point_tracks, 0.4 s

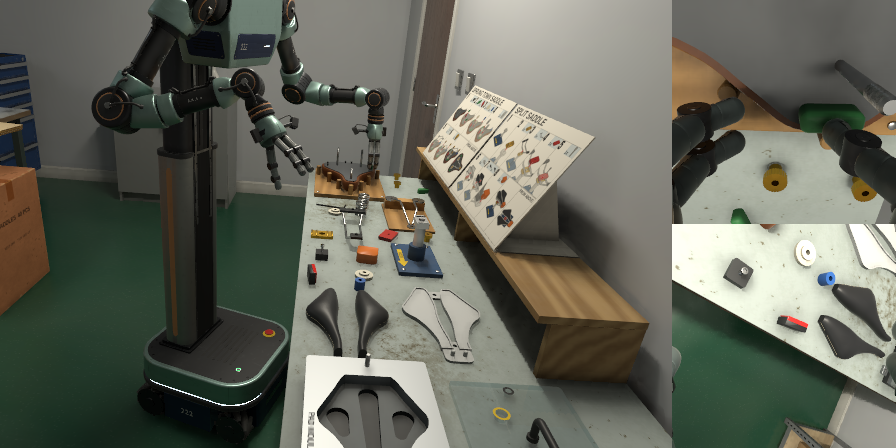R -109 -114 1186, 42 91 7, 52 -18 -84, 126, tips 0 -75 146, 12 74 147, -12 74 147. L 133 -231 1853, -6 92 40, -2 -40 92, 48, tips 0 33 144, 12 -32 146, -12 -32 147. Base. Camera 557, 9 -92 -38
0: (268.0, 129.0, 1.178)
1: (276.5, 182.8, 1.247)
2: (303.7, 166.9, 1.125)
3: (0.000, -0.075, 0.146)
4: (0.012, 0.074, 0.147)
5: (-0.012, 0.074, 0.147)
10: (373.7, 129.3, 1.806)
11: (369.9, 158.6, 1.884)
12: (371.4, 163.8, 1.822)
13: (0.000, 0.033, 0.144)
14: (0.012, -0.032, 0.146)
15: (-0.012, -0.032, 0.147)
base: (0.000, 0.000, 0.000)

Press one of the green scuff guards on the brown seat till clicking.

0: (268.5, 129.1, 1.178)
1: (276.9, 182.8, 1.247)
2: (304.2, 167.0, 1.125)
10: (372.9, 134.0, 1.814)
11: (368.9, 163.4, 1.891)
12: (370.4, 168.3, 1.827)
13: (0.000, 0.033, 0.146)
14: (0.012, -0.031, 0.146)
15: (-0.012, -0.033, 0.147)
